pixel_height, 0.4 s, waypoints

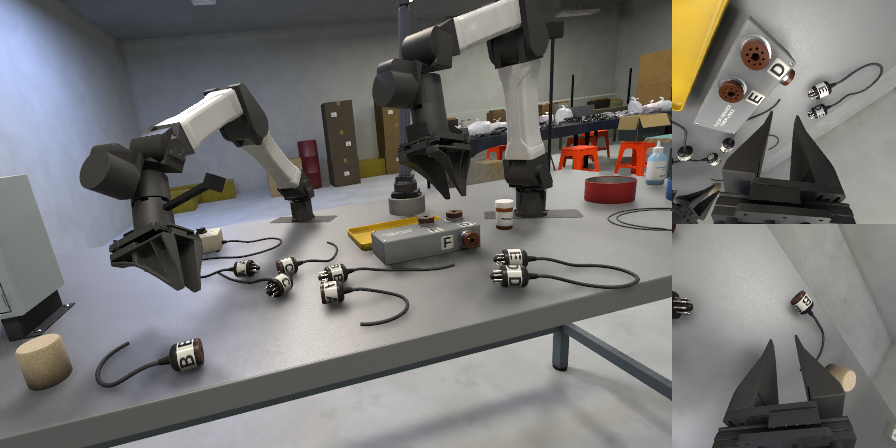R -229 180 456, 21 78 -59, -30 -52 -80, 28. L 195 133 624, 2 95 -30, 66 -24 -72, 29. Camera 250, -3 26 97, 99 12 0

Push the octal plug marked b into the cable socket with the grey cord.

R168300065472480532500 L382222082475537495500
